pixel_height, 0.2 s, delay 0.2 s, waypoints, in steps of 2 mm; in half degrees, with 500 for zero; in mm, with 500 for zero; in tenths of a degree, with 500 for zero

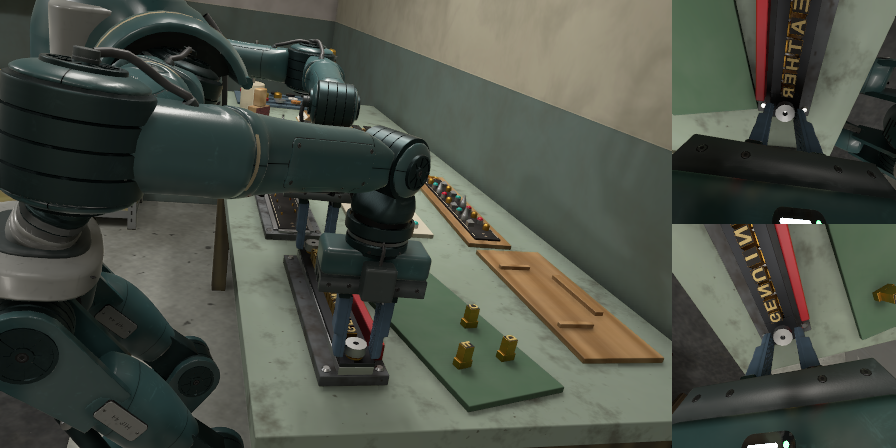R 74 355 555, 0 100 0, 99 0 12, 30. L 16 356 826, -1 100 0, -99 -1 -11, 30. Base. Camera 1201, 5 36 93, 99 -14 0

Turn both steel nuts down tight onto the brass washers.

R359342423501397501485 L311240423501397500485 B500500500
